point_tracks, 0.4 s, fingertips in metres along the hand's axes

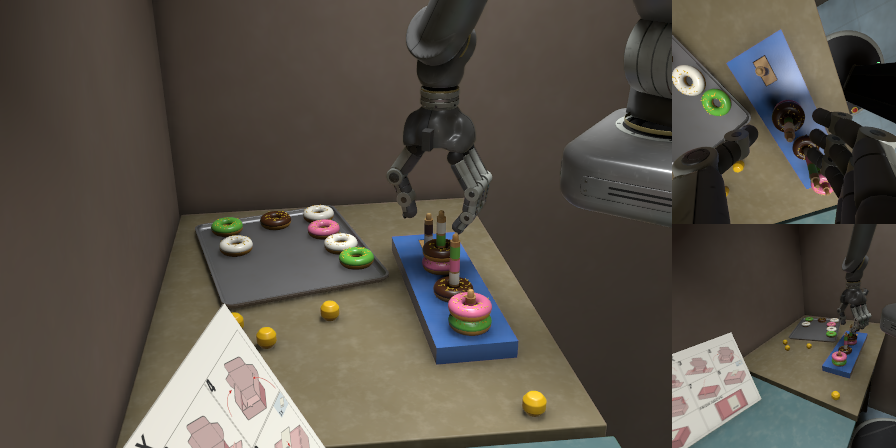R 166 -24 1259, 3 91 40, 91 14 -39, 70, tips 0 -47 176, 30 46 178, 0 46 179, -30 45 178. Camera 629, -3 -91 -40
0: (437.8, 138.3, 1.210)
1: (410.2, 204.8, 1.276)
2: (462.7, 212.2, 1.241)
3 thumb: (0.000, -0.047, 0.176)
4 index: (0.030, 0.046, 0.178)
5 middle: (0.000, 0.046, 0.179)
6 ring: (-0.030, 0.045, 0.178)

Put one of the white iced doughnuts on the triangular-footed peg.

0: (394.0, 109.1, 1.216)
1: (369.6, 176.8, 1.282)
2: (419.9, 183.0, 1.247)
4 index: (0.030, 0.045, 0.178)
5 middle: (0.000, 0.045, 0.179)
6 ring: (-0.030, 0.046, 0.178)
